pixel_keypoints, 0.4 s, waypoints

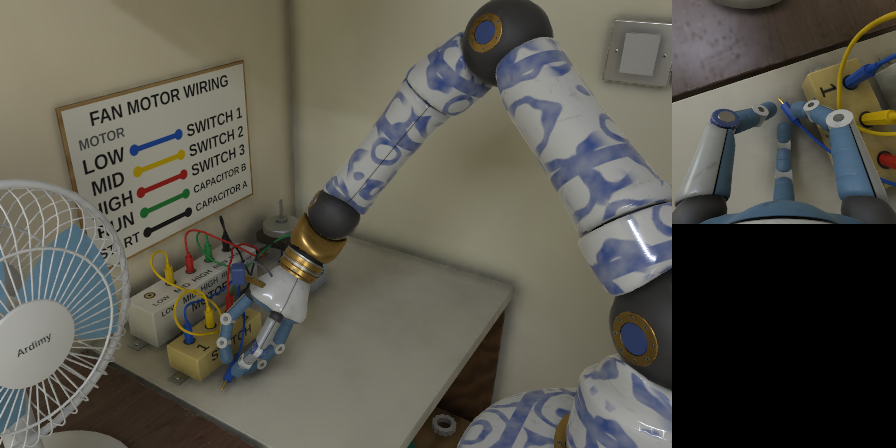R -138 196 850, -54 84 0, -22 -14 96, 20, tips 0 -18 147, 15 9 146, -16 9 146. Base. Camera 586, 0 -89 -45

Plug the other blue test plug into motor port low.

R446602507402714504400698509t500500500i500500500m500500500 B500500500
